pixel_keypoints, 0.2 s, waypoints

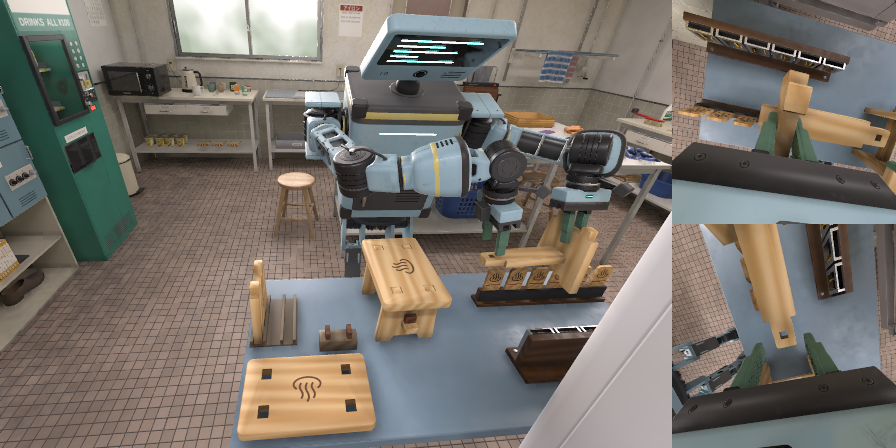R 375 44 780, 15 83 53, 8 52 -85, 55. L 569 34 792, -1 96 27, -99 2 -10, 20. Base. Camera 676, 4 -86 -51

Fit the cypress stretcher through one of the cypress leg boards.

R647447472639499477650528478 L743445499729518501736519498 B500500500
